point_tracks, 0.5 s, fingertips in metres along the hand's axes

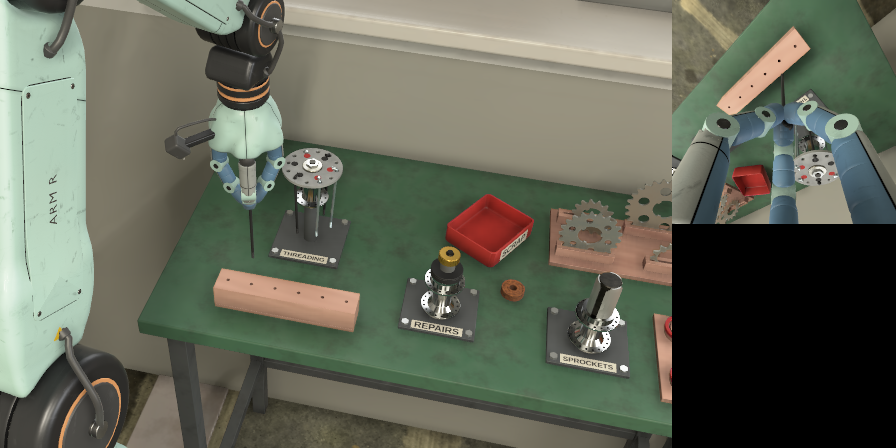R -110 -36 1037, -3 73 68, -10 -68 72, 0, tips 0 -7 146, 6 3 147, -8 4 146. Camera 872, 4 -73 -68
0: (243.9, 116.3, 0.955)
1: (248.1, 199.3, 1.030)
2: (247.6, 189.0, 1.044)
3 thumb: (0.000, -0.007, 0.146)
4 index: (0.006, 0.003, 0.147)
5 middle: (-0.008, 0.004, 0.146)

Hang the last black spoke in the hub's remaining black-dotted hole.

0: (266.0, 30.2, 0.953)
1: (261.6, 118.3, 1.029)
2: (273.9, 112.5, 1.039)
3 thumb: (0.000, -0.003, 0.144)
4 index: (0.000, 0.000, 0.143)
5 middle: (-0.001, 0.001, 0.143)
